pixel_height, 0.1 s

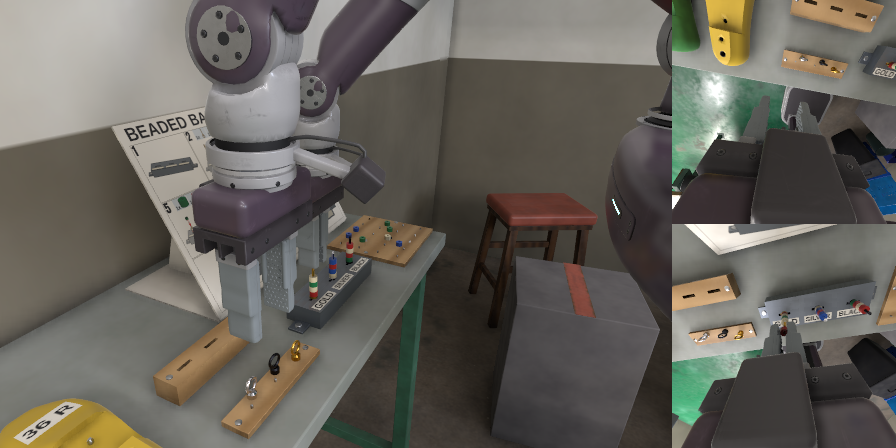R -30 292 559, 0 100 0, 46 0 89, 11. L -63 230 336, -1 100 0, 46 0 89, 40. Base. Camera 389, 0 40 92, 100 -1 0

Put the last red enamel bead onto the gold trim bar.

R312257093500500500490 L262309159 B500500500
